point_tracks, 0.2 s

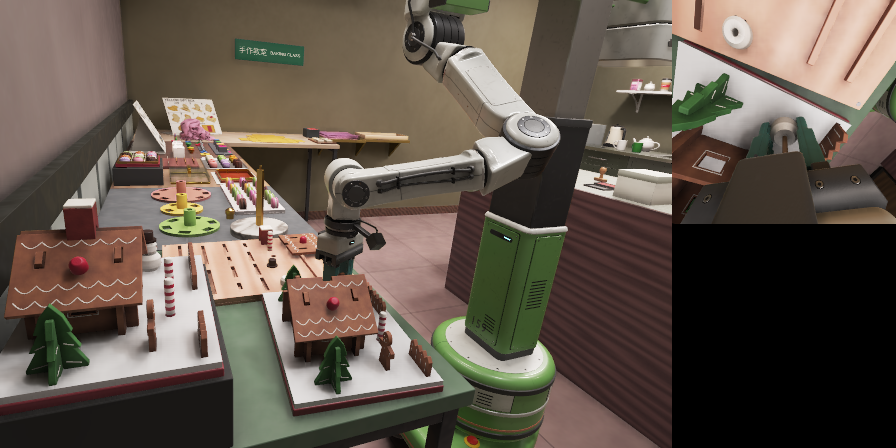R 1 131 833, -8 95 31, 58 -21 79, 34. Base. Camera 404, 7 -95 -31
0: (340.6, 232.2, 0.796)
1: (327.7, 292.8, 0.811)
2: (343.2, 283.9, 0.854)
base: (0.000, 0.000, 0.000)

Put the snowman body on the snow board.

0: (340.5, 232.3, 0.796)
1: (326.0, 293.9, 0.807)
2: (344.6, 283.2, 0.858)
